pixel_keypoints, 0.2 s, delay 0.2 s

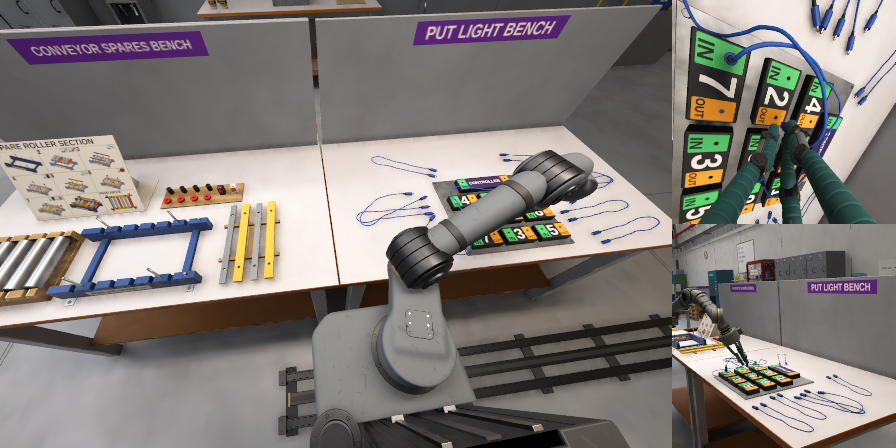R 589 -60 900, -5 15 99, -92 -39 2, 16. Base. Head -8 55. Camera 787, 0 -57 -82

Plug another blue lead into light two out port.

R675468516655481514648477514 B500500500 E499500
